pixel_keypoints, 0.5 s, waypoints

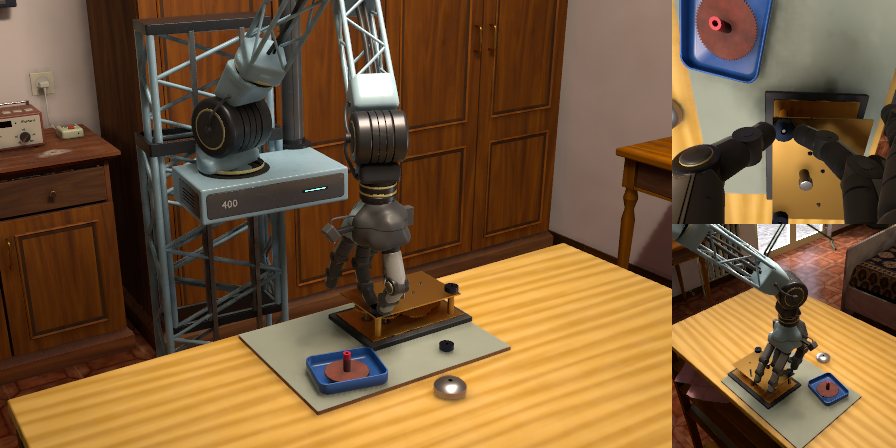R 69 124 1402, 1 93 36, -50 -30 81, 17, tips 0 -21 175, 30 103 172, 0 20 178, -30 104 172. Camera 699, -1 -94 -35

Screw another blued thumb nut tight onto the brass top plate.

R541509500548617498533602502t500494500i500493503m500504499r500494503
